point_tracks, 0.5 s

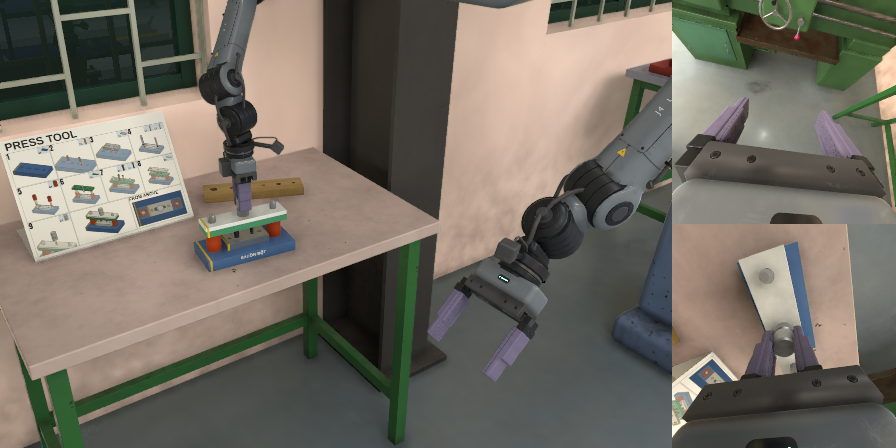R -219 -51 1592, -1 88 48, 40 44 -80, 28. L 175 171 929, -60 80 -7, -60 -39 70, 94. Base. Camera 854, 1 -88 -48
0: (238.5, 154.0, 1.534)
1: (238.7, 197.2, 1.611)
2: (244.7, 205.7, 1.573)
10: (514.5, 278.0, 0.937)
11: (434.1, 327.6, 0.969)
12: (495.0, 371.0, 0.889)
base: (0.000, 0.000, 0.000)

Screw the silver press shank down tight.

0: (238.2, 149.4, 1.529)
1: (236.2, 188.3, 1.628)
2: (246.6, 206.4, 1.546)
